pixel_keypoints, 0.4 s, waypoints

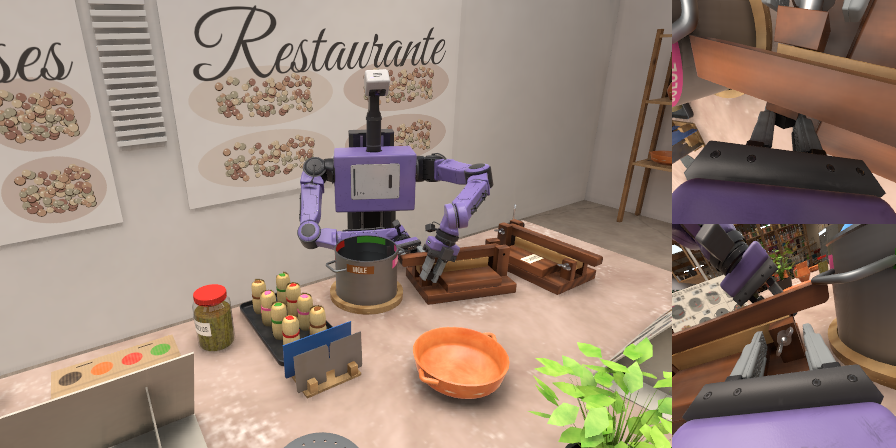R 271 119 1505, 19 35 -92, -97 24 -11, 52. L 291 164 1402, -33 91 26, 92 25 30, 27. Base. Camera 752, -3 -93 -37

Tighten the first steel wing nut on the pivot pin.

R567531500585561506573541493 L606526500595578497589576503 B500500500
